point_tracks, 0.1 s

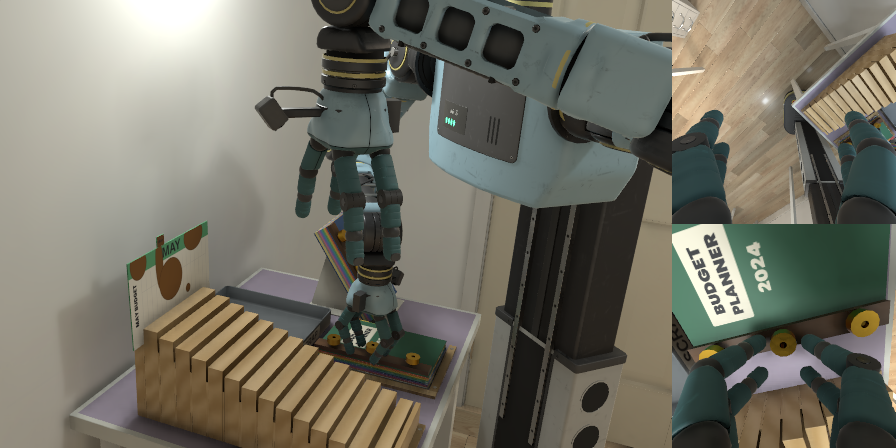R 57 220 1186, -6 94 33, 81 24 -53, 33, tips 18 -25 131, 19 24 131, -19 25 131, -19 -25 131. L 8 1 658, -6 94 33, -40 -33 86, 112, tips 19 66 131, 19 -66 131, -19 -66 131, -19 66 131. Base. Camera 663, 6 -94 -33
0: (372.6, 285.5, 1.146)
1: (354.7, 342.0, 1.200)
2: (379.6, 352.1, 1.172)
3: (0.018, -0.025, 0.131)
4: (0.019, 0.024, 0.131)
5: (-0.019, 0.025, 0.131)
6: (-0.019, -0.025, 0.131)
10: (350.9, 101.6, 0.618)
11: (318.1, 203.5, 0.714)
12: (373.1, 247.7, 0.601)
13: (0.019, 0.066, 0.131)
14: (0.019, -0.066, 0.131)
15: (-0.019, -0.066, 0.131)
16: (-0.019, 0.066, 0.131)
base: (0.000, 0.000, 0.000)

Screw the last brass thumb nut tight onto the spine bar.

0: (378.3, 286.6, 1.144)
1: (357.7, 347.4, 1.183)
2: (387.6, 349.1, 1.184)
4: (0.019, 0.025, 0.131)
6: (-0.019, -0.024, 0.131)
10: (350.9, 101.7, 0.618)
11: (318.0, 203.5, 0.714)
12: (372.9, 247.7, 0.601)
